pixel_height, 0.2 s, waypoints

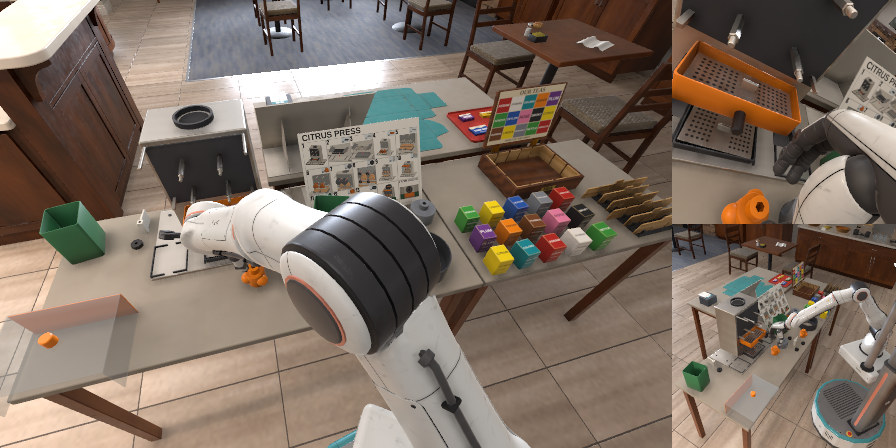R -234 693 523, 0 100 1, 14 -1 99, 57, tips 21 27 176, 34 105 178, 9 106 178, -14 57 94, -31 56 84. Base. Camera 827, 0 74 67, 100 0 0

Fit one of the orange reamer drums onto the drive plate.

R250258109499501499490t500507500i500494500m500495500r500500500l500500500 B500500500
